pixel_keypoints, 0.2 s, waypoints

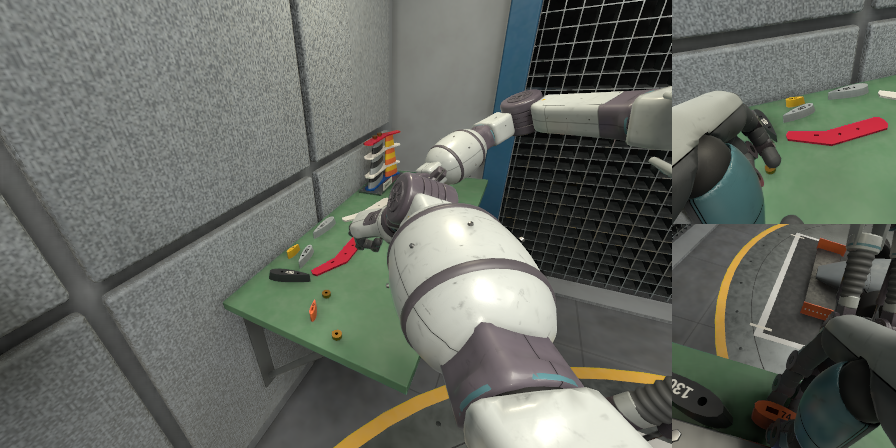R 367 63 1035, 8 65 76, 81 40 -43, 10, tips 22 42 153, 35 72 155, 10 71 154. L 108 58 693, 31 57 76, 85 19 -49, 35, tips 23 -20 140, 24 -96 141, 8 -55 92. Base. Camera 1422, -8 -87 -49

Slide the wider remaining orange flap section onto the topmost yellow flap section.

R613478481603513481609516483t502530488i497484494m498486493 L534490499t500500500m500500500 B500500500
